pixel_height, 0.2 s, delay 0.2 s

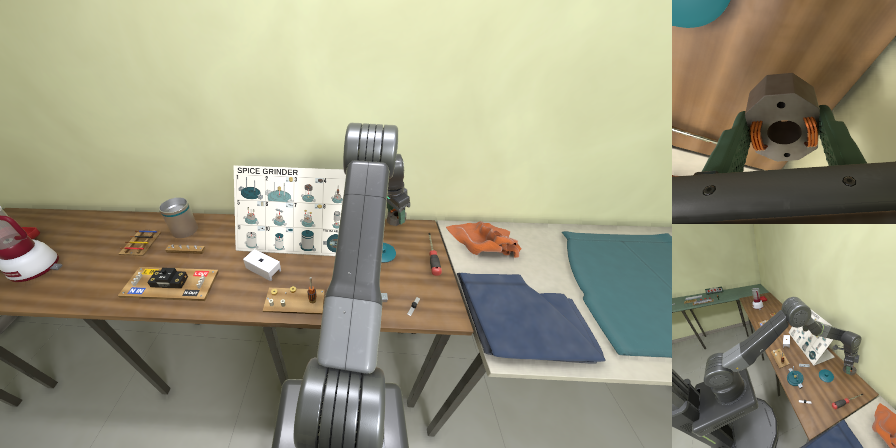R 224 658 825, 21 97 12, -49 0 87, 54. Base. Camera 738, 0 65 76, 100 0 0

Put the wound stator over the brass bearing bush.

R395206148500500500492 B500500500
